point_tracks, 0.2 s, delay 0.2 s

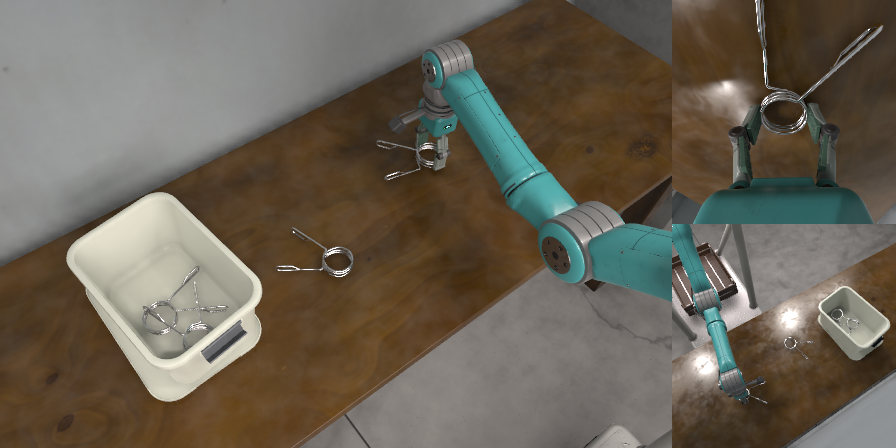R 199 -150 1268, 0 58 81, -45 -72 52, 58. Camera 961, 0 -59 -81
0: (437.2, 110.0, 1.171)
1: (439.1, 164.2, 1.248)
2: (419.5, 139.9, 1.288)

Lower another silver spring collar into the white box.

0: (427.0, 97.1, 1.105)
1: (422.6, 152.9, 1.187)
2: (410.3, 129.9, 1.221)
